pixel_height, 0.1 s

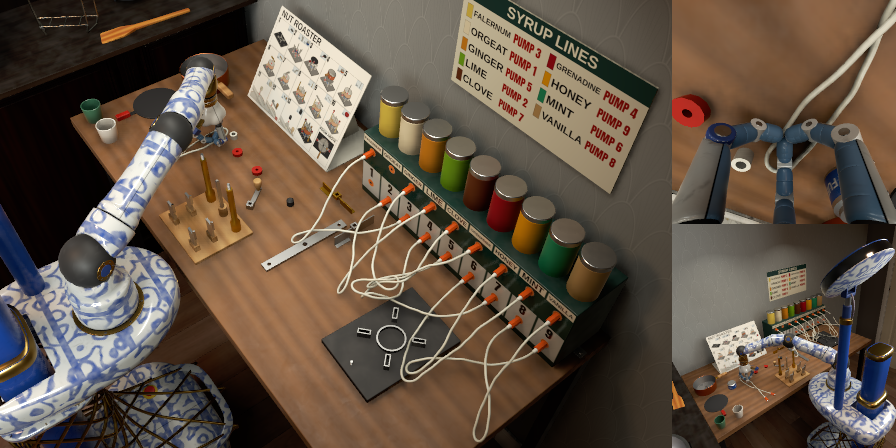R -360 1324 1458, 0 100 0, -69 0 73, 3, tips 0 -10 133, 8 6 133, -7 5 133. Base. Camera 1324, 0 76 65, 100 0 0

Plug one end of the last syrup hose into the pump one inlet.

R214140004500500500497t500506496i494495495m505496496 B500500500
